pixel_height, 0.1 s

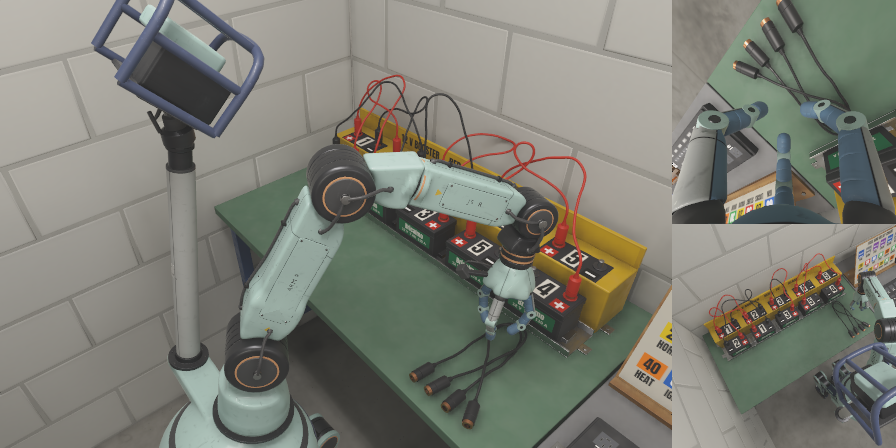R 276 799 692, -14 97 -17, 57 22 79, 43, tips 0 -29 147, 25 15 147, -26 15 147. Base. Camera 949, -3 61 80, 100 5 0

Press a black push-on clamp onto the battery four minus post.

R487351113481490512501i500500500m500500500 B500500500
